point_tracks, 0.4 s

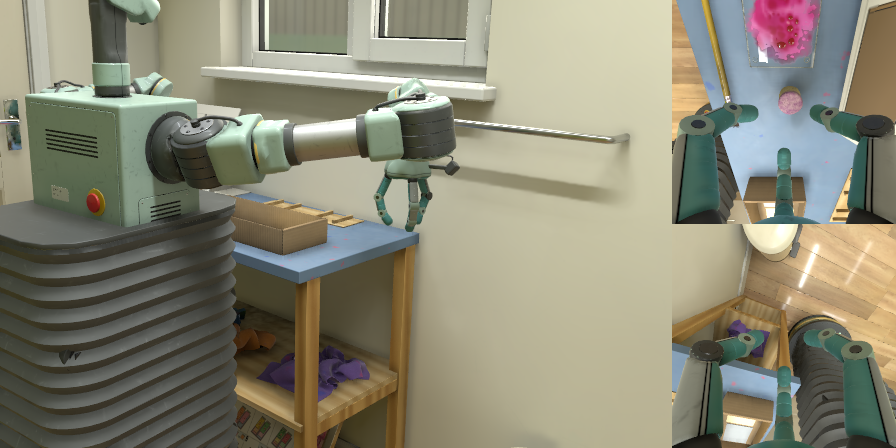R 141 -8 1429, -3 97 25, -77 14 -62, 52, tips 0 -35 147, 30 17 147, -29 17 147. L -503 -143 2006, -2 97 25, 19 -24 95, 65, tips 0 41 143, 35 -20 143, -35 -20 143. Base. Camera 483, 2 -97 -26
0: (407.1, 160.7, 1.398)
1: (416.5, 216.7, 1.451)
2: (391.3, 221.6, 1.406)
3: (0.000, -0.035, 0.147)
4: (0.030, 0.017, 0.147)
5: (-0.029, 0.017, 0.147)
10: (157.3, 130.8, 1.976)
11: (165.3, 170.4, 2.046)
12: (152.4, 175.5, 1.965)
13: (0.000, 0.041, 0.143)
14: (0.035, -0.020, 0.143)
15: (-0.035, -0.020, 0.143)
base: (0.000, 0.000, 0.000)

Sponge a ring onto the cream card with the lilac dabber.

0: (407.1, 160.7, 1.398)
1: (416.4, 216.6, 1.451)
2: (391.2, 221.6, 1.406)
4: (0.029, 0.017, 0.147)
10: (159.0, 142.2, 2.000)
11: (166.9, 180.7, 2.072)
12: (154.3, 186.4, 1.990)
14: (0.035, -0.021, 0.143)
